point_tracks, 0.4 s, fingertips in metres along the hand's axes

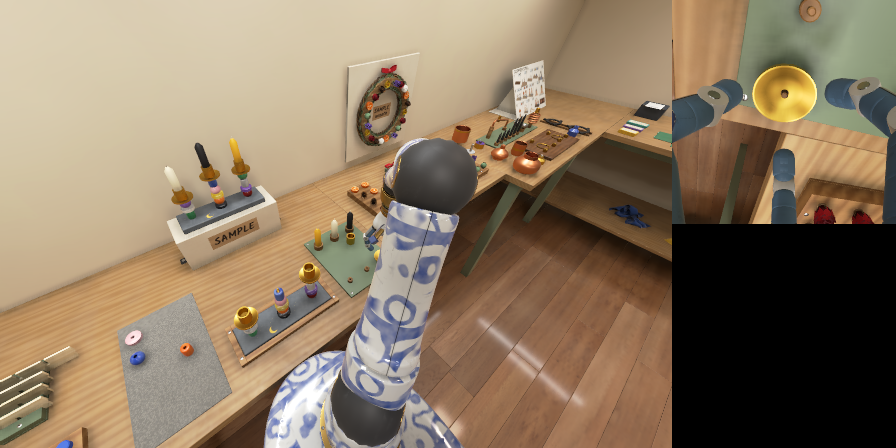R 151 75 811, 0 72 70, -39 -64 66, 63, tips 0 -40 147, 35 20 147, -34 20 147. Base. Camera 682, 0 -72 -69
0: (389.1, 219.1, 0.727)
1: (390.6, 256.8, 0.783)
2: (376.8, 237.9, 0.838)
3 thumb: (0.000, -0.040, 0.147)
4 index: (0.035, 0.020, 0.147)
5 middle: (-0.034, 0.020, 0.147)
base: (0.000, 0.000, 0.000)

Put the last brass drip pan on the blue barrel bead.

0: (387.2, 224.8, 0.745)
1: (388.8, 261.3, 0.802)
2: (375.4, 242.5, 0.857)
